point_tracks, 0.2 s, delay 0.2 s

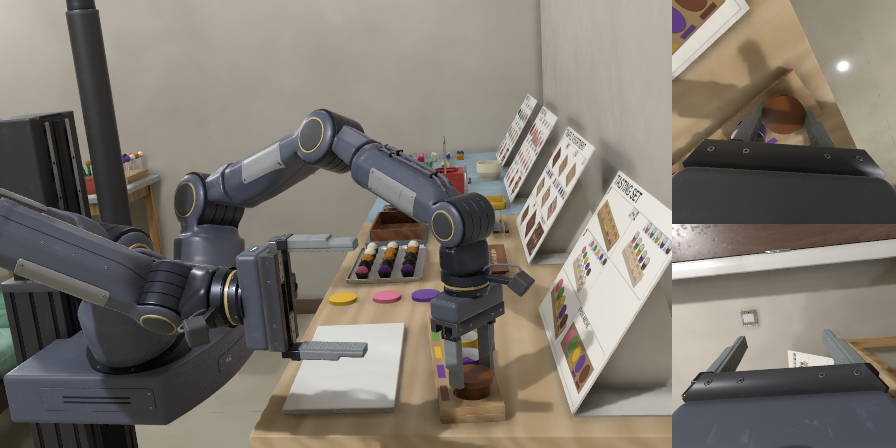R 16 80 801, 96 -3 -30, 10 97 22, 110. L 196 211 1065, 10 97 22, -73 22 -65, 60. Base. Camera 520, -9 -97 -22
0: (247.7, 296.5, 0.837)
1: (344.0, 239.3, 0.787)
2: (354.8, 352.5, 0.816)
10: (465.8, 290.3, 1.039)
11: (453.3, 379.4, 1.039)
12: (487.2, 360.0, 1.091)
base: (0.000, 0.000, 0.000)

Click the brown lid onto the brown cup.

0: (248.4, 296.8, 0.836)
1: (344.9, 239.7, 0.786)
2: (355.6, 352.9, 0.815)
10: (465.8, 293.2, 1.040)
11: (455.0, 380.9, 1.044)
12: (485.1, 363.5, 1.090)
